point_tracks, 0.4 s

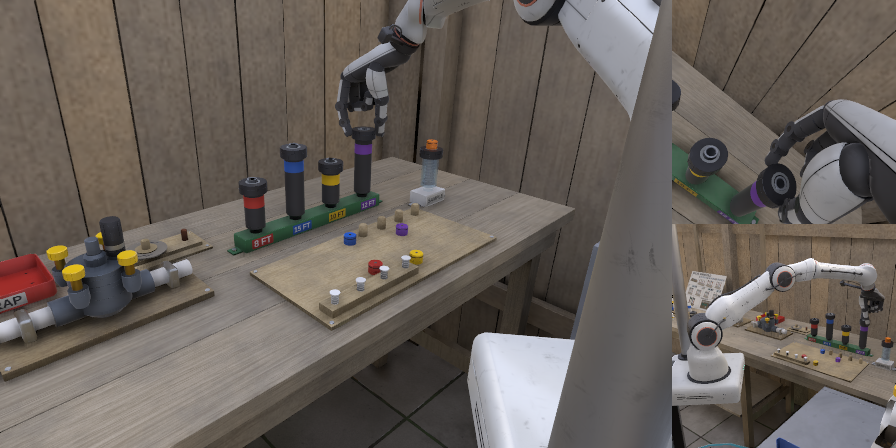R 61 -217 1080, -1 91 42, -74 -29 61, 17, tips -2 38 177, 43 90 178, 9 63 99, -14 59 88, -30 57 79. Base. Camera 1218, 1 -91 -41
0: (363.8, 71.1, 1.030)
1: (368.4, 128.0, 1.069)
2: (355.7, 125.3, 1.091)
3: (-0.002, 0.038, 0.177)
4: (0.043, 0.090, 0.178)
5: (0.009, 0.063, 0.099)
6: (-0.014, 0.059, 0.088)
7: (-0.030, 0.057, 0.079)
base: (0.000, 0.000, 0.000)

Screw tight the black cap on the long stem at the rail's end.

0: (363.8, 71.4, 1.030)
1: (366.6, 127.9, 1.072)
2: (357.6, 126.0, 1.088)
3: (0.019, 0.045, 0.175)
4: (0.028, 0.083, 0.175)
7: (-0.031, 0.057, 0.079)
